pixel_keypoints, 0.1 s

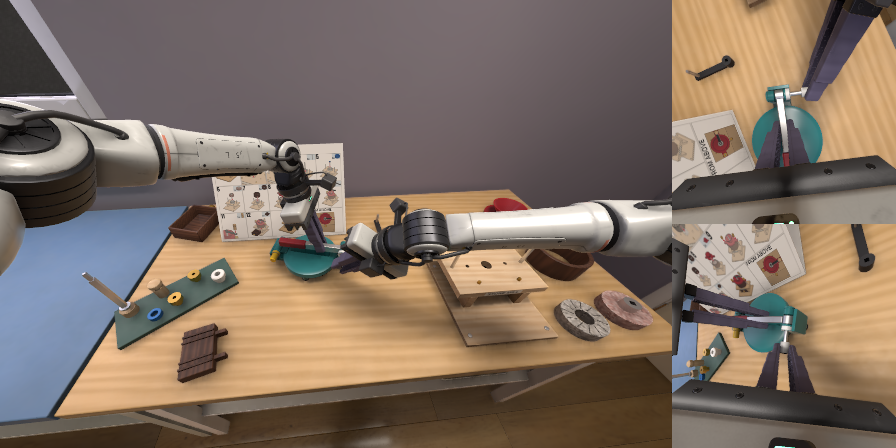R 11 103 549, -48 34 81, 81 52 26, 15. L -41 55 597, 26 72 64, -17 69 -71, 12. Base. Camera 521, 0 -74 -67

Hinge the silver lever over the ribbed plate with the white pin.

R534536522502550525508555518 L468491521483545520484537506 B500500500
